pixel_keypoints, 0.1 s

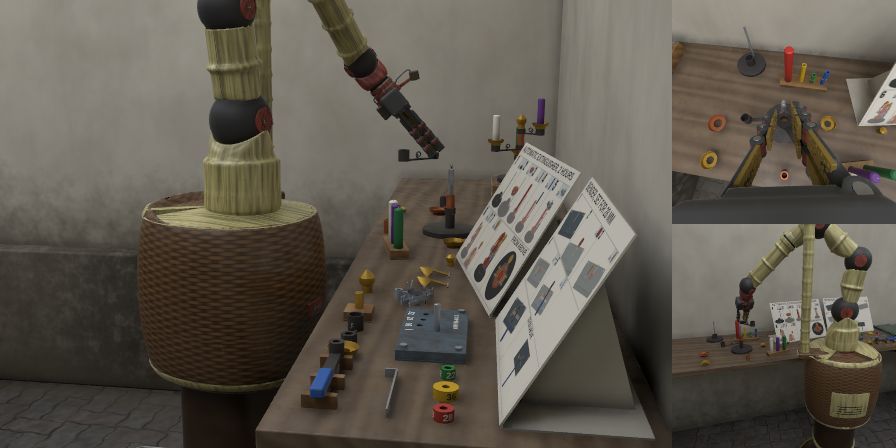R 242 -196 2116, 66 74 16, 1 21 -98, 23. Camera 499, -1 -98 -22

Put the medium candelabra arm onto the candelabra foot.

R567331501597384495598385506
